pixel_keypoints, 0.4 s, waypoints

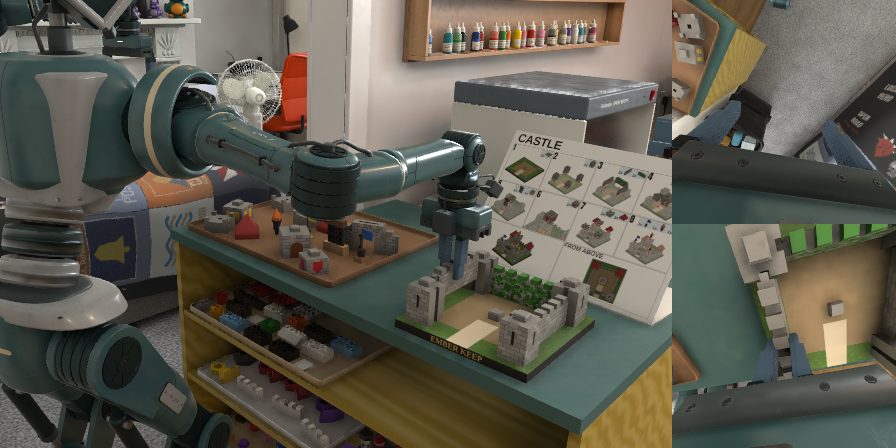R 198 79 1117, -1 94 34, 73 24 -64, 16. L -498 -333 1583, -2 94 33, -93 -14 35, 110. Base. Camera 1322, 2 -94 -33

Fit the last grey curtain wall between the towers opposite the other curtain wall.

R618476503606571501621578505 L291218500 B500500500
